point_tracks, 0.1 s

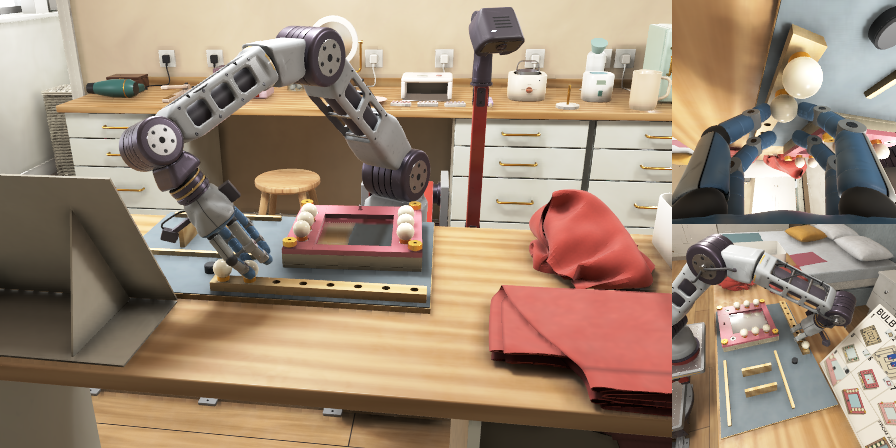R -135 58 1071, 57 71 41, -20 -36 91, 27, tips 18 -21 147, 18 22 147, -18 17 146, -18 -17 146. Base. Camera 1314, -2 -93 -37
0: (207.1, 206.2, 1.022)
1: (255.4, 263.9, 1.050)
2: (253.1, 252.4, 1.092)
3: (0.018, -0.021, 0.147)
4: (0.018, 0.022, 0.147)
5: (-0.018, 0.017, 0.146)
6: (-0.018, -0.017, 0.146)
base: (0.000, 0.000, 0.000)

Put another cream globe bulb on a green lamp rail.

0: (207.1, 206.3, 1.022)
1: (255.0, 261.8, 1.058)
2: (253.6, 254.7, 1.084)
3: (0.018, -0.003, 0.140)
4: (0.018, -0.003, 0.137)
5: (-0.018, -0.004, 0.137)
6: (-0.018, 0.004, 0.136)
